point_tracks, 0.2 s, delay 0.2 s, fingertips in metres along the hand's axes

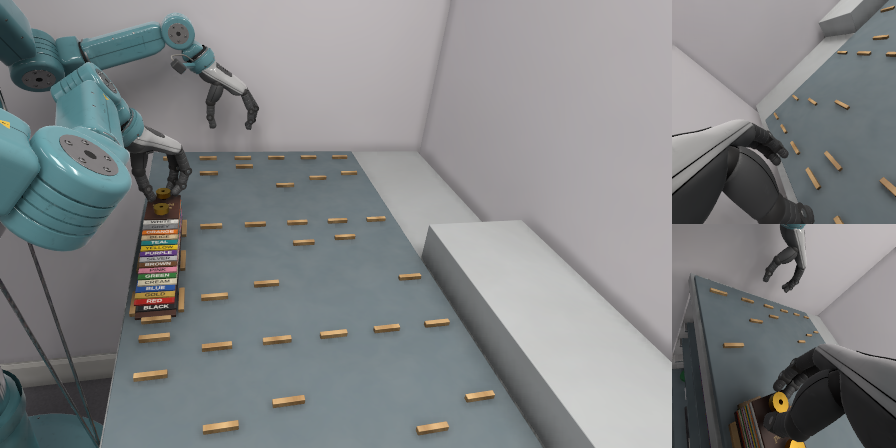R -312 -60 853, -9 85 53, 66 -34 66, 27, tips 14 25 124, 24 67 125, 6 67 126. L -246 -236 1112, -10 84 53, -97 5 -26, 66, tips 15 -7 124, 21 -87 126, 4 -87 125. Base. Camera 512, 10 -85 -52
0: (153.7, 125.6, 0.790)
1: (149.0, 193.2, 0.838)
2: (172.6, 185.6, 0.869)
3 thumb: (0.014, 0.025, 0.124)
4 index: (0.024, 0.067, 0.125)
5 middle: (0.006, 0.067, 0.126)
10: (229.0, 70.1, 1.049)
11: (211.0, 121.9, 1.101)
12: (248.4, 122.2, 1.123)
13 thumb: (0.015, -0.007, 0.124)
14 index: (0.021, -0.087, 0.126)
15 middle: (0.004, -0.087, 0.125)
base: (0.000, 0.000, 0.000)

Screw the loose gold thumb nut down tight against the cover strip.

0: (154.2, 126.2, 0.789)
1: (158.2, 196.5, 0.832)
2: (164.1, 183.5, 0.873)
4 index: (0.024, 0.068, 0.125)
5 middle: (0.006, 0.069, 0.125)
10: (229.0, 70.1, 1.049)
11: (211.1, 121.9, 1.101)
12: (248.4, 122.2, 1.123)
